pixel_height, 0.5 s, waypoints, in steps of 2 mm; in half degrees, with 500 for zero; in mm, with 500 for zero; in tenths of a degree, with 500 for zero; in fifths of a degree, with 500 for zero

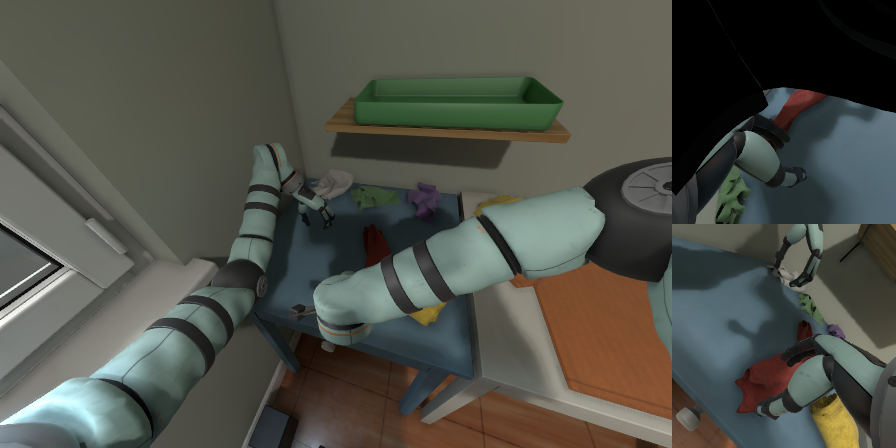R -11 463 248, -4 100 3, 20 -2 98, 63, tips 13 2 105, 18 77 106, 3 77 105. L -84 417 449, 0 100 0, -96 0 29, 40, tips 13 -13 104, 18 -65 105, 4 -66 105. Base. Head 17 29. Camera 1259, -5 68 73, 100 8 0

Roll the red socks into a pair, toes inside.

R346301394506544501501t500501500i500500500m500500500 L316223421500500500499t500500500i500501500m500500500 B500500500
